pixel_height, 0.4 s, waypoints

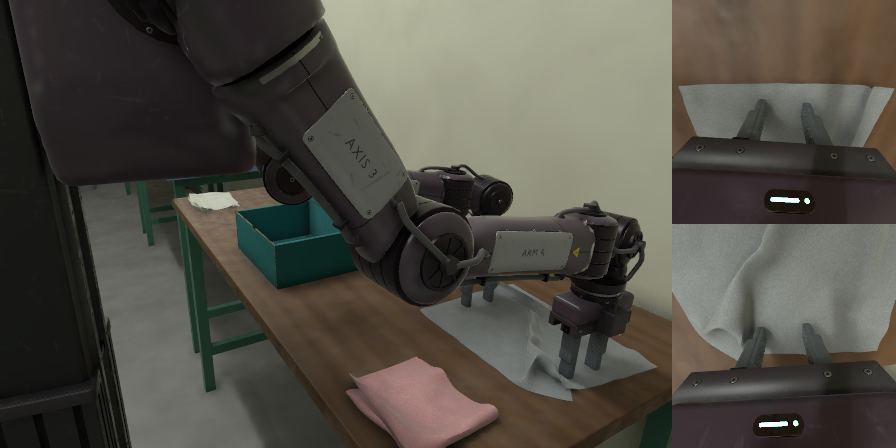R 372 432 586, 0 100 0, 92 0 38, 44. L 278 432 802, 0 100 0, 92 0 39, 43. Base. Camera 446, 0 33 94, 100 0 0

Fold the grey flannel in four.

R578366010500500499493 L476298011500500500495 B500500500
